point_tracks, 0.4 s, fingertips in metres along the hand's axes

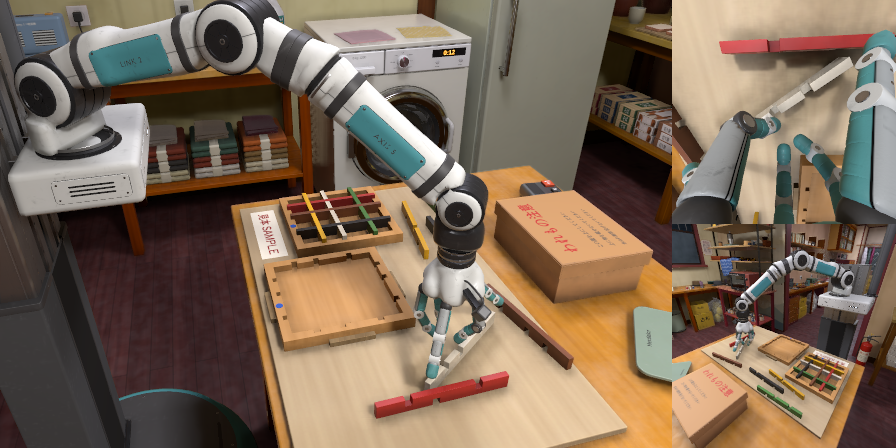R 192 182 955, 2 85 52, -76 -32 56, 24, tips 0 -20 147, 112 -36 130, 12 16 146, -12 16 147, -112 -36 130. Base. Camera 710, -1 -86 -51
0: (453.3, 272.8, 0.893)
1: (458.5, 334.9, 0.943)
2: (435.9, 323.8, 0.968)
3 thumb: (0.000, -0.020, 0.147)
4 index: (0.112, -0.036, 0.130)
5 middle: (0.012, 0.016, 0.146)
6 ring: (-0.012, 0.016, 0.147)
7 little: (-0.112, -0.036, 0.130)
base: (0.000, 0.000, 0.000)

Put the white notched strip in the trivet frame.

0: (473.3, 269.7, 0.900)
1: (478.0, 330.8, 0.952)
2: (454.9, 319.7, 0.977)
4 index: (0.113, -0.036, 0.129)
5 middle: (0.012, 0.017, 0.147)
6 ring: (-0.012, 0.017, 0.147)
7 little: (-0.113, -0.036, 0.129)
